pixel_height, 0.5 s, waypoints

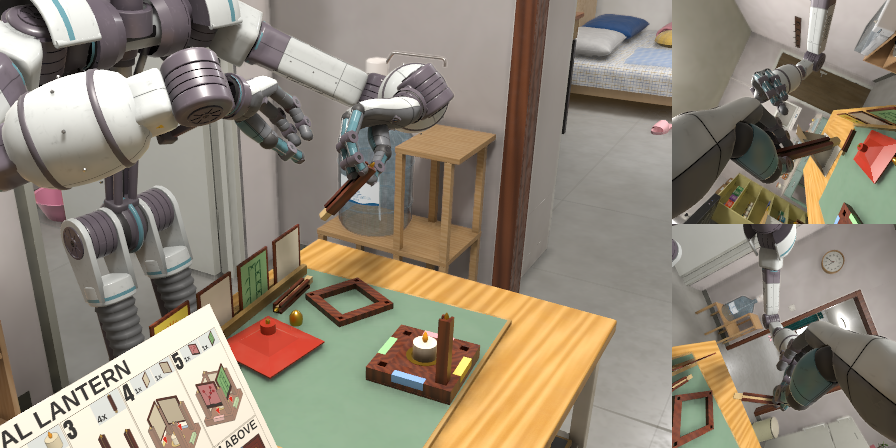R -68 395 1186, 60 76 26, 6 -37 93, 26, tips 22 35 153, 33 81 154, 9 81 155. L 44 451 1210, -11 62 -78, 72 59 37, 11, tips 22 -41 153, 34 -73 154, 9 -73 154. Base. Camera 734, 0 41 91, 100 1 0

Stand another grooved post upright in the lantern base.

R258124418495548549499t500500500i500500500m500500500 L432223233512452451489t504466486i497516493m498517492 B500500500
